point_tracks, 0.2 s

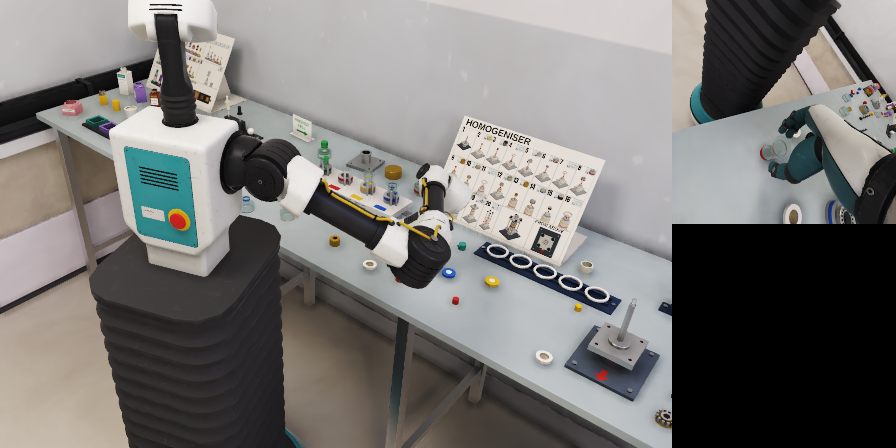R 167 94 1605, -2 83 55, -100 -6 6, 48, tips 15 15 124, 23 78 126, 6 79 125, -10 40 66, -21 39 60. Base. Camera 1017, 2 -84 -55
0: (405.2, 220.4, 1.540)
1: (414.8, 261.0, 1.604)
2: (387.7, 259.2, 1.607)
3: (0.015, 0.015, 0.124)
4: (0.023, 0.078, 0.126)
5: (0.006, 0.079, 0.125)
6: (-0.010, 0.040, 0.066)
7: (-0.021, 0.039, 0.060)
base: (0.000, 0.000, 0.000)

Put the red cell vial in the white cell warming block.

0: (404.5, 225.5, 1.549)
1: (414.2, 265.7, 1.613)
2: (387.3, 263.9, 1.617)
3: (0.016, 0.015, 0.125)
4: (0.023, 0.078, 0.125)
7: (-0.021, 0.039, 0.059)
